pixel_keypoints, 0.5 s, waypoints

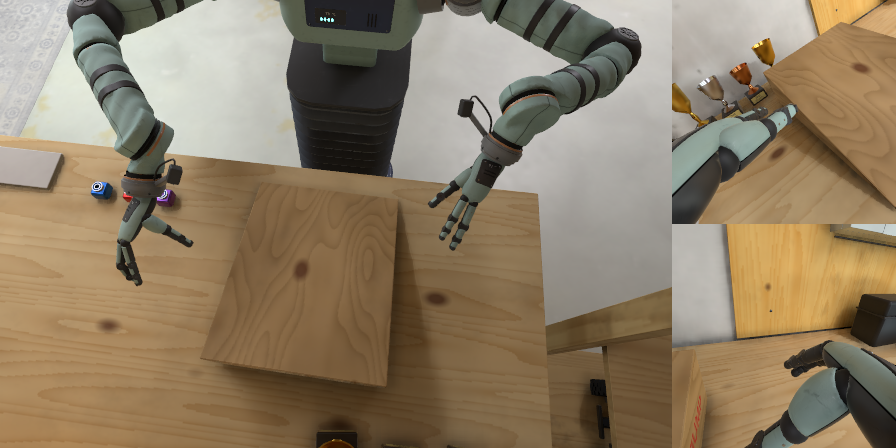R -293 62 708, 42 76 51, -74 60 -29, 81, tips 12 -10 103, 18 89 104, 3 90 105. L 205 -42 757, -30 28 91, 22 -91 36, 41, tips 58 -74 73, 29 -123 78, 5 -132 82. Camera 819, -1 -37 -93

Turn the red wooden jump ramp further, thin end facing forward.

done
